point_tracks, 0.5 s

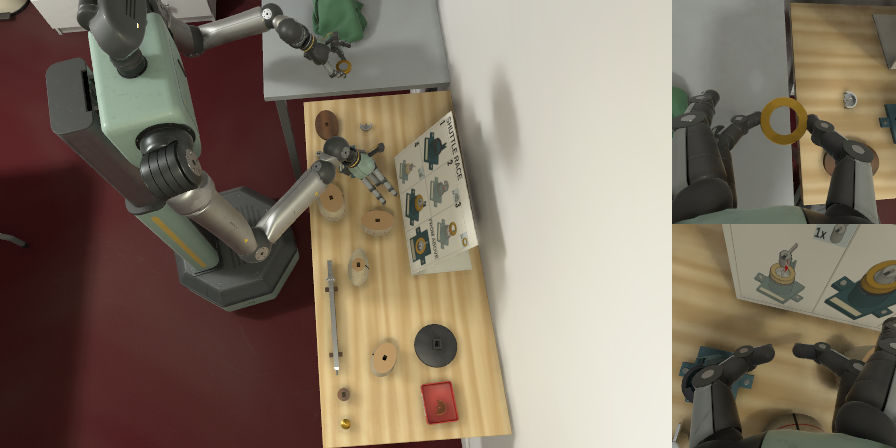R 137 -164 1615, 58 21 79, 34 82 -47, 18, tips 0 -19 129, 23 102 129, 0 17 131, -23 102 129. L 22 -541 1715, 71 26 66, -2 94 -35, 46, tips 0 33 144, 23 -78 145, 0 -31 146, -23 -78 145. Base. Camera 1548, -4 -35 -94
0: (357.2, 160.8, 1.520)
1: (375.2, 167.7, 1.623)
2: (379.7, 176.8, 1.606)
3: (0.000, -0.019, 0.129)
4: (0.023, 0.102, 0.129)
5: (0.000, 0.017, 0.131)
6: (-0.023, 0.102, 0.129)
10: (315.9, 48.1, 1.637)
11: (341.3, 73.3, 1.704)
12: (341.7, 57.5, 1.727)
13: (0.000, 0.033, 0.144)
14: (0.023, -0.078, 0.145)
15: (0.000, -0.031, 0.146)
16: (-0.023, -0.078, 0.145)
base: (0.000, 0.000, 0.000)

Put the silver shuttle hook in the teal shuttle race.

0: (350.3, 132.0, 1.584)
1: (367.3, 139.4, 1.689)
2: (372.1, 147.7, 1.671)
4: (0.023, 0.103, 0.129)
5: (0.000, 0.017, 0.130)
6: (-0.023, 0.102, 0.130)
10: (315.9, 48.0, 1.637)
11: (341.3, 71.5, 1.707)
12: (341.6, 59.1, 1.725)
13: (0.000, 0.001, 0.132)
15: (0.000, 0.016, 0.123)
